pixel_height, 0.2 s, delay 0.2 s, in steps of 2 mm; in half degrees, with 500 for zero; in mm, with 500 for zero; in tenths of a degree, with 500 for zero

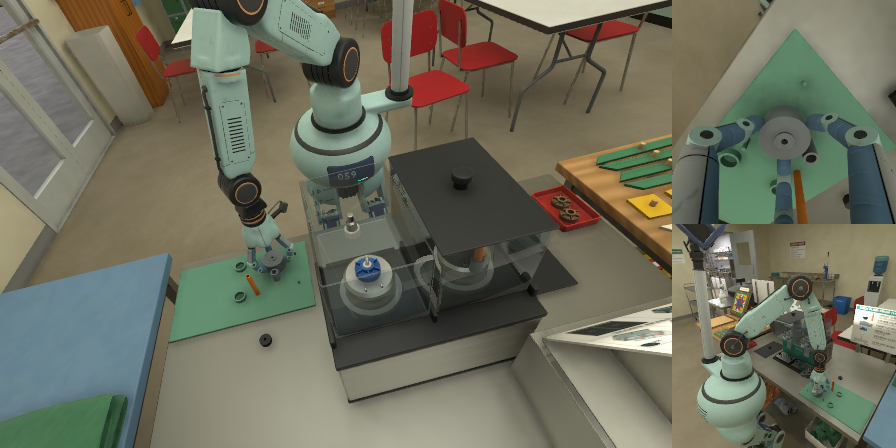R -269 657 552, 0 100 0, 41 0 -91, 57, tips 0 -36 147, 33 19 147, -31 18 147. Base. Camera 1418, -10 70 70, 99 15 0

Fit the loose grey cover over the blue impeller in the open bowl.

R271257380500500500480t500517494i481489493m519488492 B500500500
